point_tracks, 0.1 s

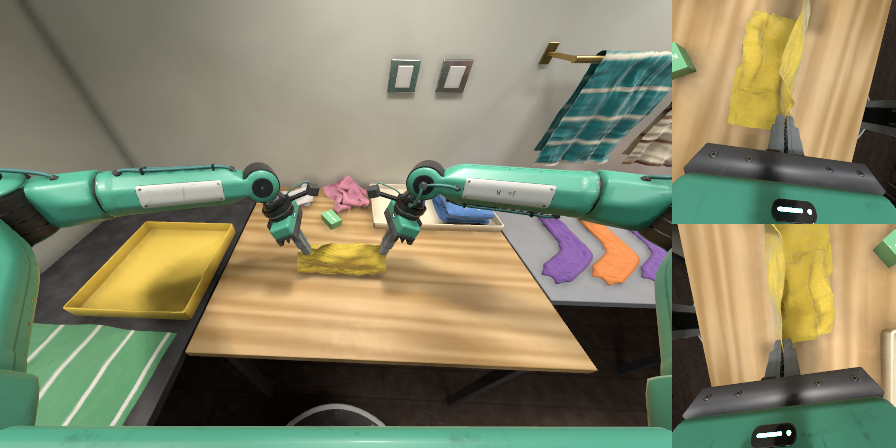R 125 66 589, -30 76 57, -2 -61 80, 2. L -78 64 588, 38 73 57, 2 61 -80, 2. Base. Head 0 43. Camera 1334, 0 -73 -69
0: (404.6, 211.9, 0.521)
1: (383.4, 250.9, 0.581)
2: (381.8, 245.1, 0.598)
10: (281.5, 213.0, 0.520)
11: (304.8, 250.6, 0.579)
12: (305.5, 244.7, 0.596)
base: (0.000, 0.000, 0.000)
head: (0.001, 0.752)

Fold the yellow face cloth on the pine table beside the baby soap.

0: (401.6, 206.7, 0.545)
1: (382.1, 246.4, 0.597)
2: (380.6, 241.8, 0.615)
10: (283.3, 208.6, 0.542)
11: (305.3, 246.9, 0.595)
12: (306.0, 241.7, 0.613)
